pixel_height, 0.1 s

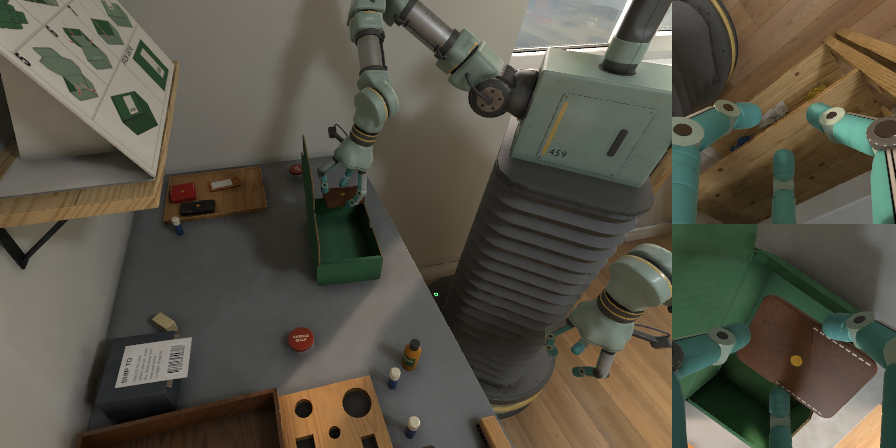R 21 566 742, -30 95 -4, 94 31 16, 65, tips 0 -36 145, 39 18 146, -39 18 146. L 468 663 360, -7 100 -3, 11 -2 -99, 39, tips 0 28 147, 24 -14 146, -24 -14 147. Base. Camera 696, 2 67 74, 100 -2 0

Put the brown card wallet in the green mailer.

R339213106498501508485t500500500i488498498m512498498 L569355033500500500501t500500500i500499500m499500500 B500500500
